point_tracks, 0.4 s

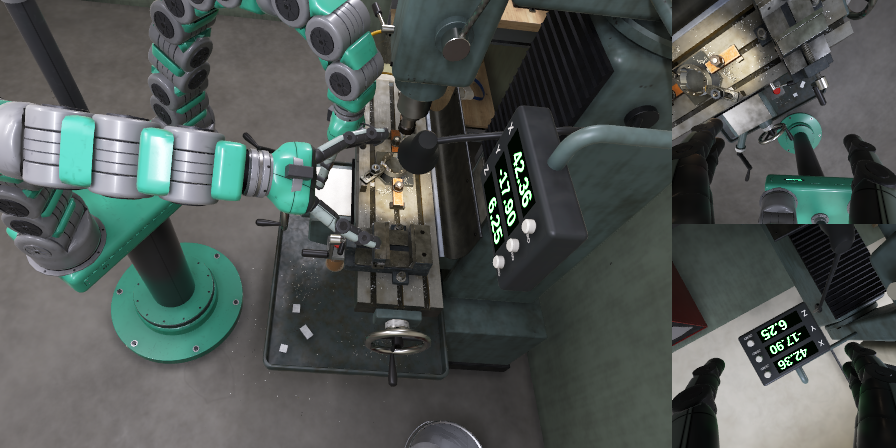R 51 -50 633, 93 8 35, 5 -99 11, 126, tips 0 -75 146, 12 74 147, -12 74 147. L 10 -135 991, -9 53 84, -56 67 -48, 126, tips 0 75 145, 12 -74 147, -12 -74 147. Camera 1922, 9 -53 -84
0: (287.5, 176.5, 0.590)
1: (369.9, 239.6, 0.625)
2: (373.9, 135.1, 0.640)
3: (0.000, -0.075, 0.146)
4: (0.012, 0.074, 0.147)
5: (-0.012, 0.074, 0.147)
10: (345.9, 120.3, 0.890)
11: (320.1, 181.6, 0.956)
12: (357.9, 140.6, 1.026)
13: (0.000, 0.075, 0.145)
14: (0.012, -0.074, 0.147)
15: (-0.012, -0.074, 0.147)

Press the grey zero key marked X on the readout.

0: (347.8, 172.3, 0.580)
1: (446.3, 220.2, 0.589)
2: (430.8, 110.8, 0.605)
10: (346.0, 120.3, 0.890)
11: (320.2, 181.6, 0.955)
12: (358.0, 140.6, 1.026)
